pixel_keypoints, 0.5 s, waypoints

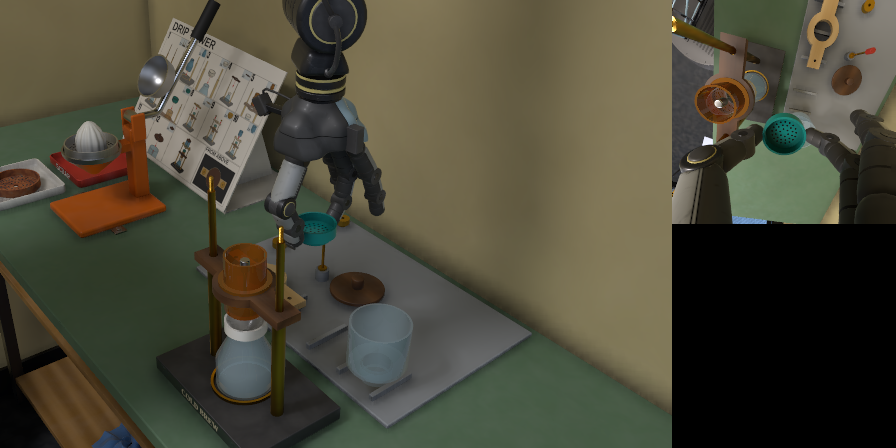R -28 -5 1002, -5 85 52, 64 -37 67, 52, tips 0 -39 176, 30 95 176, 0 37 178, -30 96 176. Base. Camera 771, 6 -86 -51

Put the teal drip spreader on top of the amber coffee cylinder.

R410354433388494449432481425t500509498i500501500m500487498r500500500 B500500500
